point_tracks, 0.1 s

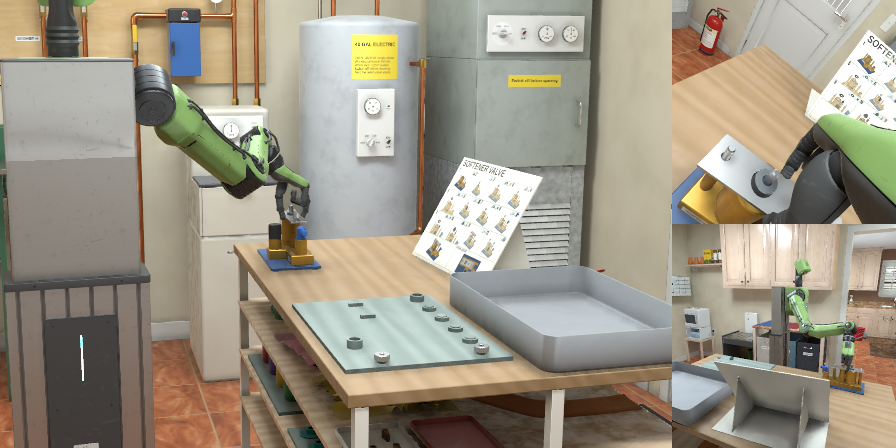R -113 -26 2649, -1 99 16, 96 -4 27, 25, tips 15 18 125, 15 72 125, 6 45 63, -10 43 56. Base. Camera 1401, 0 -98 -18
0: (292.8, 168.4, 2.629)
1: (284.5, 213.5, 2.643)
2: (300.9, 212.9, 2.655)
3: (0.015, 0.018, 0.125)
4: (0.015, 0.072, 0.125)
5: (0.006, 0.045, 0.063)
6: (-0.010, 0.043, 0.056)
base: (0.000, 0.000, 0.000)

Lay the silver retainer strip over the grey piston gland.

0: (292.8, 168.1, 2.629)
1: (287.3, 213.1, 2.645)
2: (298.1, 212.7, 2.653)
3: (0.015, 0.030, 0.123)
4: (0.016, 0.061, 0.123)
